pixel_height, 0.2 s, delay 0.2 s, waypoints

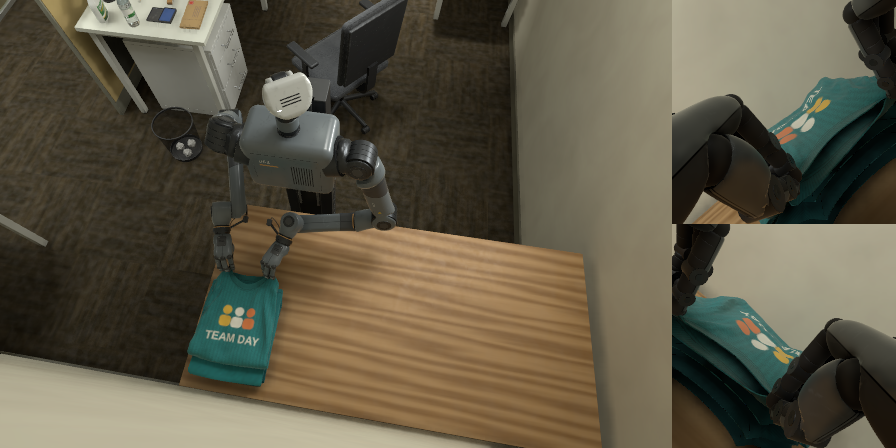R -405 1457 477, 4 85 -52, 7 -52 -85, 0, tips 15 38 121, 23 44 123, 6 47 124, -13 48 121. L -265 1452 453, -23 85 -47, 37 53 77, 0, tips 17 -37 122, 23 -45 123, 6 -47 125, -13 -47 121. Base. Camera 1557, 0 91 41, 100 0 0

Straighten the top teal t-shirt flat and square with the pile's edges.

R231266090t505524489i499485492m500491495r500500500 L267271094500500501500t504474488i499517491m500510494r500500500 B500500500
